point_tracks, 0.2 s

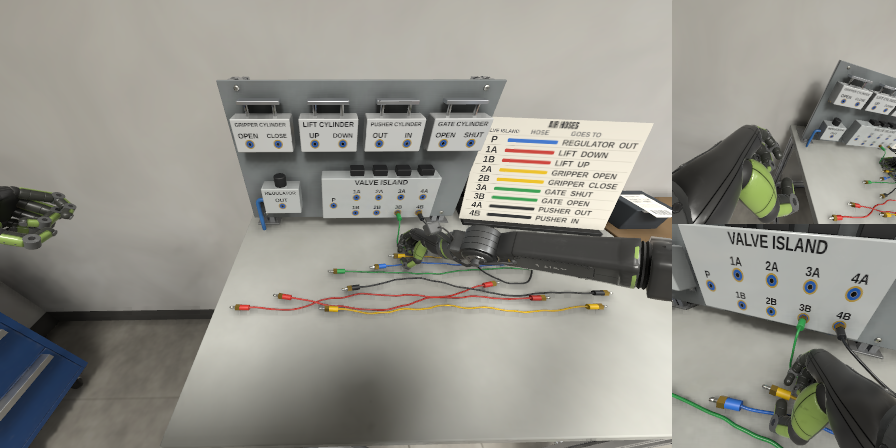R 175 93 657, -51 65 57, -1 -66 75, 11, tips 18 28 106, 17 65 108, 7 44 75, -10 40 66, -21 39 59. L -437 4 387, 77 37 52, 19 64 -74, 15, tips 17 -25 107, 17 -68 108, 6 -44 74, -10 -40 66, -21 -39 60. Base. Camera 1342, 0 -76 -65
0: (430.5, 229.2, 0.589)
1: (399.6, 261.0, 0.645)
2: (397.3, 252.4, 0.668)
3: (0.018, 0.028, 0.106)
4: (0.017, 0.065, 0.108)
5: (0.007, 0.044, 0.075)
6: (-0.010, 0.040, 0.066)
7: (-0.021, 0.039, 0.059)
10: (-52.4, 193.6, 0.325)
11: (59.2, 233.0, 0.374)
12: (73.3, 218.9, 0.400)
13: (0.017, -0.025, 0.107)
14: (0.017, -0.068, 0.108)
15: (0.006, -0.044, 0.074)
16: (-0.010, -0.040, 0.066)
17: (-0.021, -0.039, 0.060)
base: (0.000, 0.000, 0.000)

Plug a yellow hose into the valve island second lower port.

0: (430.3, 230.3, 0.591)
1: (399.4, 261.4, 0.649)
2: (397.4, 253.9, 0.669)
3: (0.017, 0.033, 0.104)
4: (0.018, 0.059, 0.106)
5: (0.007, 0.044, 0.073)
6: (-0.010, 0.041, 0.065)
10: (-51.7, 193.5, 0.325)
11: (59.5, 232.9, 0.374)
12: (73.7, 218.7, 0.400)
15: (0.006, -0.044, 0.075)
